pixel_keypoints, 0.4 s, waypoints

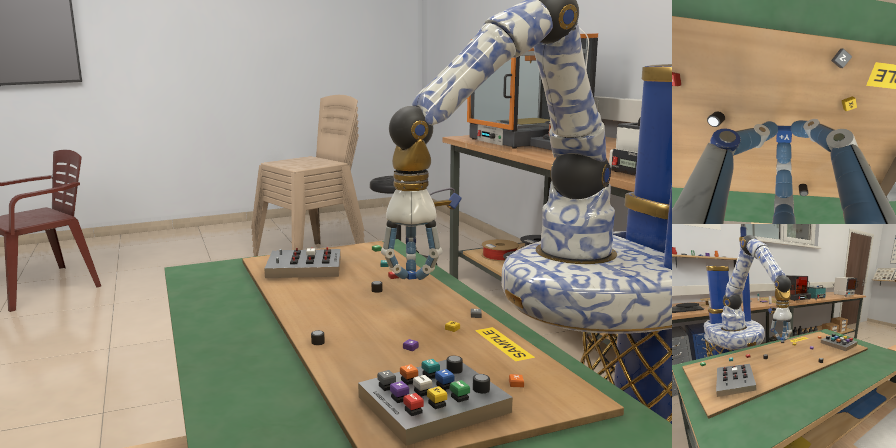R 134 82 1143, 3 97 25, -10 25 -96, 18, tips 0 -17 146, 16 9 147, -14 8 146. Base. Camera 462, -4 -97 -25

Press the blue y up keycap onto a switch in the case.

R518453590520540582517545597t500504498i495496497m503499499 B500500500
